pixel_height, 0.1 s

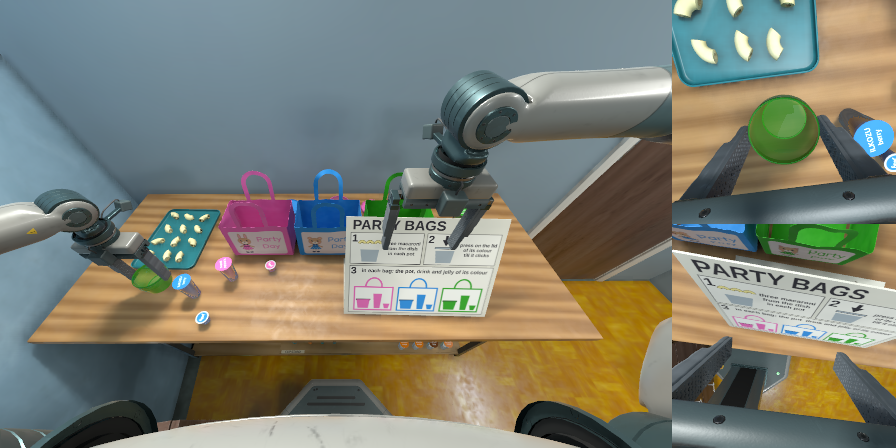R 172 371 275, 0 100 0, 100 0 0, 128. L -530 574 310, -1 100 0, 100 1 0, 83. Base. Head 0 49. Camera 657, 0 75 66, 100 0 0

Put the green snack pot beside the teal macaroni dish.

R418241287500500500500 L149275078500499499494 B500500500
